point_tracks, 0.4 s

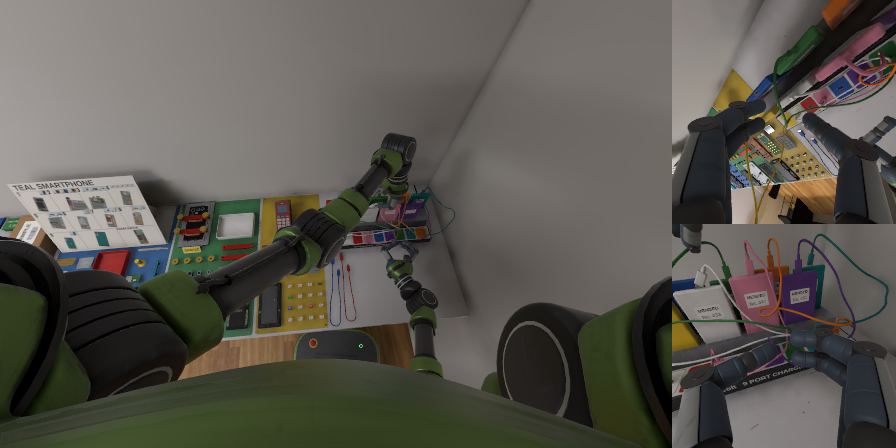R 238 67 917, 17 -77 61, 98 15 -8, 13, tips 0 -15 129, 12 14 131, -12 14 131. L 140 -89 872, -34 28 90, 65 76 1, 40, tips 0 29 146, 12 -28 147, -12 -28 147. Base. Head 3 62. Camera 953, 0 -47 -88
0: (398.4, 269.6, 0.844)
1: (394.5, 240.3, 0.919)
2: (403.3, 241.7, 0.916)
3: (0.000, -0.015, 0.129)
4: (0.012, 0.014, 0.131)
5: (-0.012, 0.014, 0.131)
10: (393.2, 183.5, 0.764)
11: (380.1, 204.4, 0.872)
12: (369.0, 191.4, 0.871)
13: (0.000, 0.029, 0.146)
14: (0.012, -0.028, 0.147)
15: (-0.012, -0.028, 0.147)
base: (0.000, 0.000, 0.000)
head: (0.049, 1.080)

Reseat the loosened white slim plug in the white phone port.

0: (398.4, 269.6, 0.844)
1: (394.5, 240.3, 0.919)
2: (403.3, 241.6, 0.916)
5: (-0.012, 0.015, 0.131)
10: (390.6, 191.0, 0.798)
11: (378.0, 209.8, 0.907)
12: (367.8, 197.9, 0.906)
13: (0.000, 0.027, 0.146)
14: (0.012, -0.026, 0.147)
15: (-0.012, -0.026, 0.147)
head: (0.048, 1.079)
